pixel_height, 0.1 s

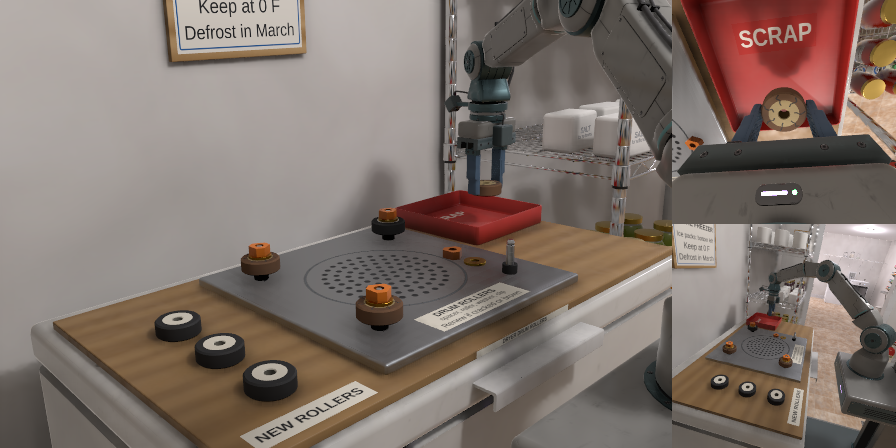R 266 287 1237, 0 100 0, 76 1 65, 57. Camera 381, -1 27 96, 100 4 0

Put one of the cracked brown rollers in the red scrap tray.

R482189078501500500490
